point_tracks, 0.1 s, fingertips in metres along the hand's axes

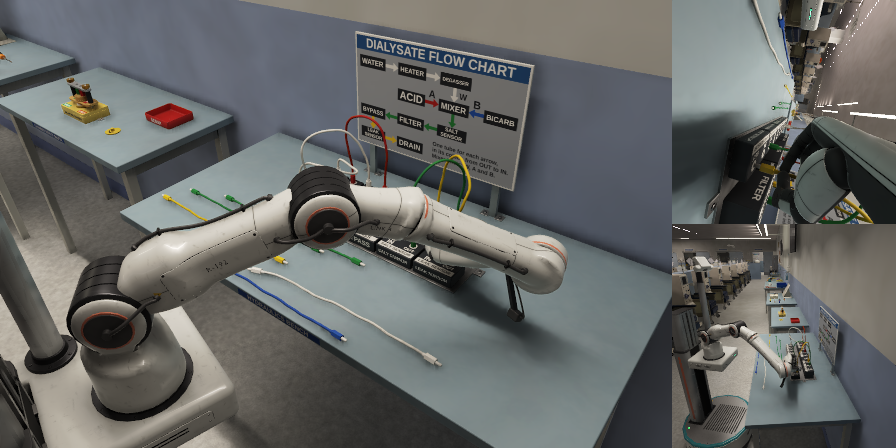R 263 38 1221, 16 -15 98, -98 -12 14, 0, tips 25 56 154, 27 73 156, 9 64 89, -14 61 79, -31 60 72. Base. Camera 836, -5 -82 -57
0: (454.7, 250.3, 1.104)
1: (456.3, 240.5, 1.219)
2: (447.3, 239.4, 1.222)
3 thumb: (0.025, 0.056, 0.154)
4 index: (0.027, 0.073, 0.156)
5 middle: (0.009, 0.064, 0.089)
6 ring: (-0.014, 0.061, 0.079)
7 little: (-0.031, 0.060, 0.072)
base: (0.000, 0.000, 0.000)

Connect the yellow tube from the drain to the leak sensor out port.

0: (454.4, 253.2, 1.107)
1: (456.2, 243.2, 1.223)
2: (447.2, 242.1, 1.226)
3 thumb: (0.027, 0.074, 0.145)
4 index: (0.030, 0.056, 0.146)
5 middle: (0.009, 0.064, 0.090)
6 ring: (-0.014, 0.062, 0.079)
7 little: (-0.030, 0.059, 0.073)
